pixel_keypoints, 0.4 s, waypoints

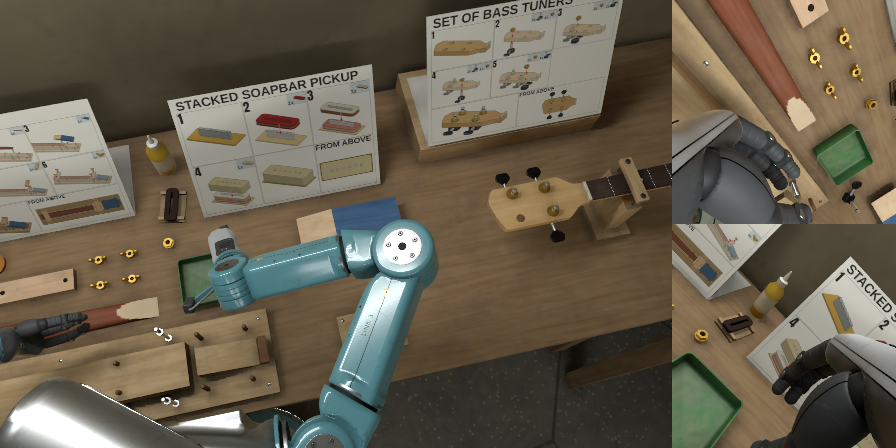R -211 73 1164, -1 34 94, -29 -90 32, 47, tips 15 16 124, 24 76 125, 6 78 125. L -476 178 1085, 91 -32 25, 11 -41 -91, 24, tips 15 -27 124, 24 -66 125, 6 -66 126. Base. Camera 1273, 0 -36 -93

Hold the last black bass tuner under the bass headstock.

R413534528417582526427542524t499502500i500499499m500497499 L175679500239638502245646497t500500500i500500500m500501500 B500500500
